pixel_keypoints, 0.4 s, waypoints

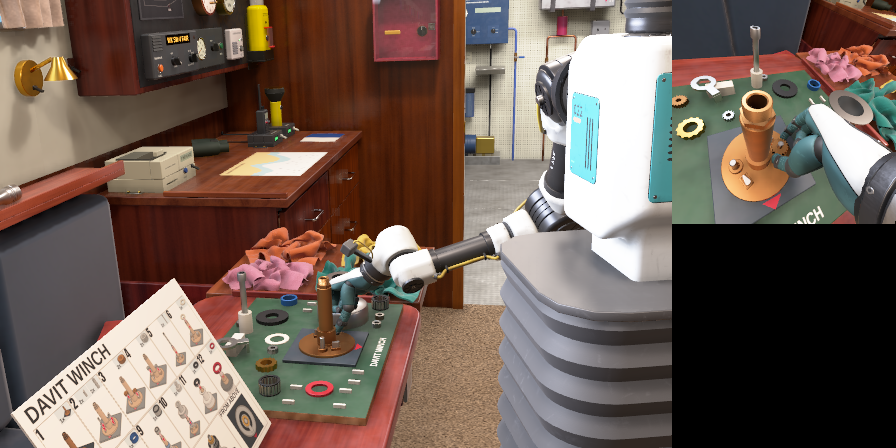R -8 210 1491, -30 95 1, -56 -19 80, 14, tips 15 27 124, 15 68 126, 7 44 67, -10 41 60, -21 40 54. Base. Camera 677, -4 -96 -28

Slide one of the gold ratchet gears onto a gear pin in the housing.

R512567500501653498490644502t500494500i500506500m500500500r500500500l500500500 B500500500
